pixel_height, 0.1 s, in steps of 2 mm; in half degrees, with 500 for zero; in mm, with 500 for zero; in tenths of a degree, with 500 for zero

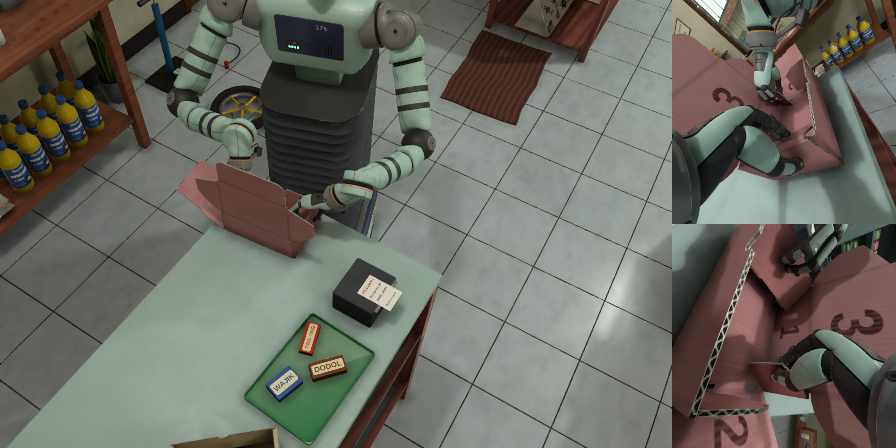R -238 1329 1019, -38 90 -22, 50 0 -87, 0, tips 14 34 104, 17 43 105, 5 44 105. L -55 1317 991, -17 99 1, 98 17 -3, 37, tips 13 -19 105, 18 -65 106, 4 -72 105. Base. Camera 2180, 1 80 59, 100 -2 0

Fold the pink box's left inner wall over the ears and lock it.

R238211423501500500500t508532481i499476485m499489494 L306218431499507501510t500503501i500495502m500490500 B500500500
